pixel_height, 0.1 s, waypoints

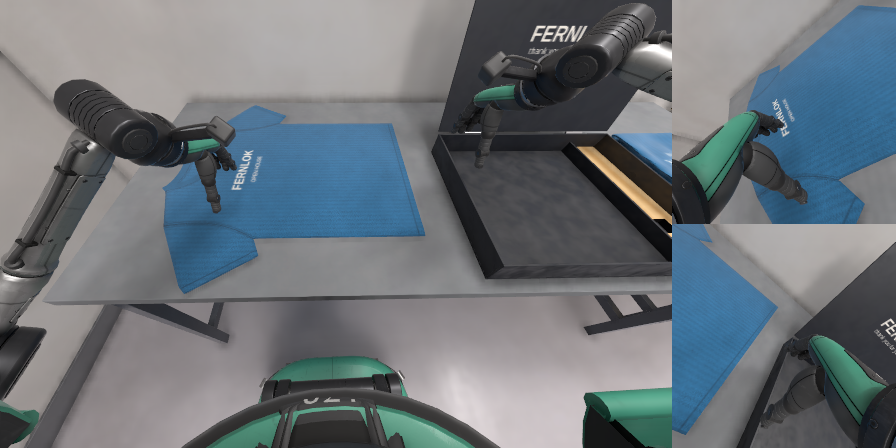R 280 282 411, 0 100 0, -5 0 100, 96, tips 15 -12 123, 21 106 124, 4 106 125, -13 107 122, -28 104 102. L -226 326 330, 0 100 0, 5 0 -100, 96, tips 15 12 123, 21 -106 124, 4 -106 125, -13 -107 122, -28 -104 102. Base. Camera 460, 1 81 58, 100 -1 0

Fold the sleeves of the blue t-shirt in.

R468143177500500500500 L223183135500500500500 B509558486
